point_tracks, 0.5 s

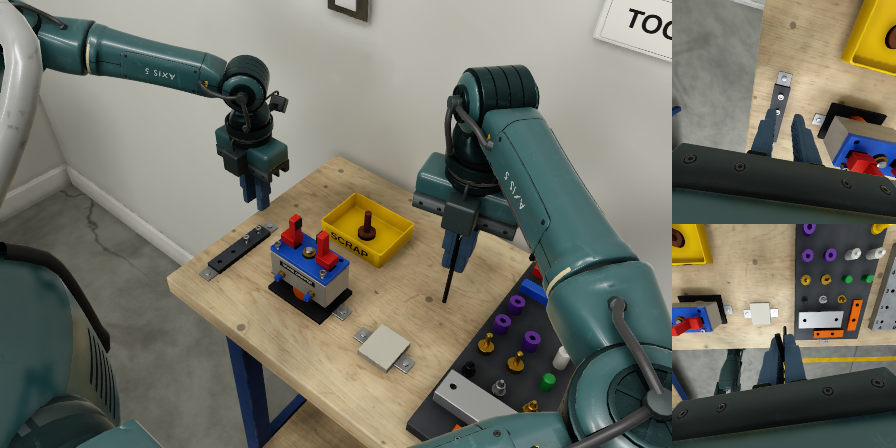R 140 40 660, -3 73 68, 88 34 -33, 4. L -129 -42 922, -3 72 69, 77 45 -44, 20. Base. Camera 707, 2 -72 -69
0: (474.9, 175.9, 0.578)
1: (444.9, 253.3, 0.664)
2: (464.7, 260.7, 0.656)
10: (249.6, 135.9, 0.839)
11: (264.3, 202.5, 0.913)
12: (246.7, 191.8, 0.931)
base: (0.000, 0.000, 0.000)

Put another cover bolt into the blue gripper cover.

0: (474.9, 175.8, 0.578)
1: (446.4, 253.8, 0.663)
2: (463.1, 260.0, 0.657)
10: (254.0, 167.2, 0.891)
11: (267.6, 227.5, 0.966)
12: (250.8, 216.9, 0.983)
